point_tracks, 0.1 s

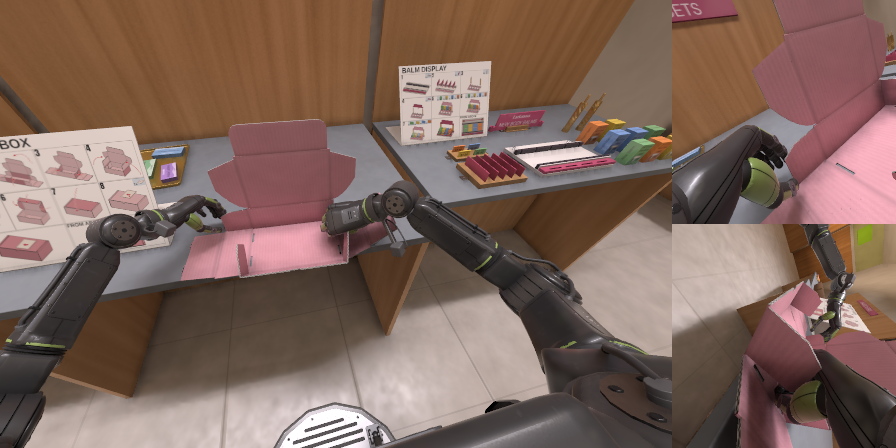R 0 23 661, -19 24 95, -97 14 -22, 0, tips 14 41 123, 20 53 126, 5 52 124, -12 51 121, -28 50 110. L -315 -5 652, 38 38 84, -16 92 -35, 24, tips 17 -28 125, 21 -66 125, 4 -66 125, -13 -67 122, -42 -64 109. Base. Camera 1355, 0 -70 -71
0: (344.6, 220.5, 0.546)
1: (338.3, 230.7, 0.663)
2: (331.3, 231.7, 0.659)
3: (0.014, 0.041, 0.123)
4: (0.020, 0.053, 0.126)
5: (0.005, 0.052, 0.124)
6: (-0.012, 0.051, 0.121)
7: (-0.028, 0.050, 0.110)
10: (177.1, 200.6, 0.551)
11: (215.8, 228.6, 0.644)
12: (221.1, 213.8, 0.659)
13: (0.017, -0.028, 0.125)
14: (0.021, -0.066, 0.125)
15: (0.004, -0.066, 0.125)
16: (-0.013, -0.067, 0.122)
17: (-0.042, -0.064, 0.109)
base: (0.000, 0.000, 0.000)

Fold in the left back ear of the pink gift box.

0: (344.3, 223.9, 0.557)
1: (338.9, 234.2, 0.674)
2: (332.0, 235.3, 0.669)
3: (0.021, 0.073, 0.106)
4: (0.020, 0.033, 0.117)
5: (0.005, 0.044, 0.120)
6: (-0.012, 0.049, 0.120)
7: (-0.027, 0.048, 0.109)
10: (180.0, 204.5, 0.532)
11: (217.3, 234.0, 0.625)
12: (222.5, 218.9, 0.642)
16: (-0.012, -0.068, 0.122)
17: (-0.043, -0.063, 0.108)
